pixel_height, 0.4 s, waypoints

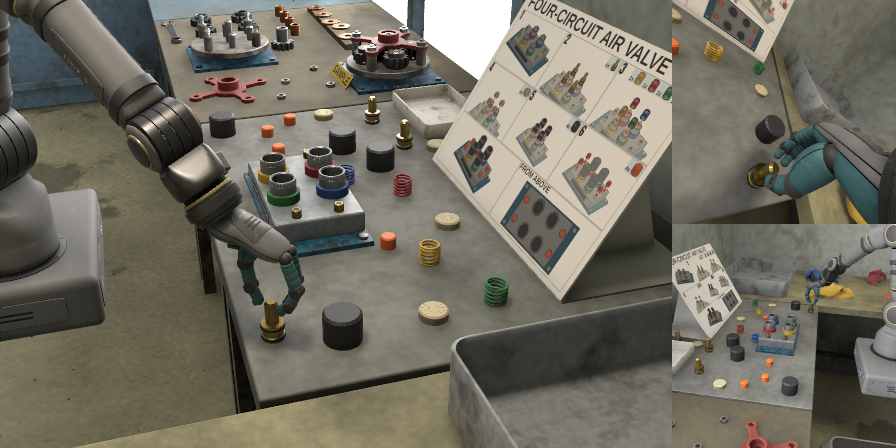R -85 507 734, 0 100 0, 91 0 -42, 21, tips 13 23 105, 20 57 105, 5 56 105. Base. Camera 562, -1 49 87, 100 2 0

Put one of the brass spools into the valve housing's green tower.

R270303049500500500486t500507500i500491500m500492500 B500500500
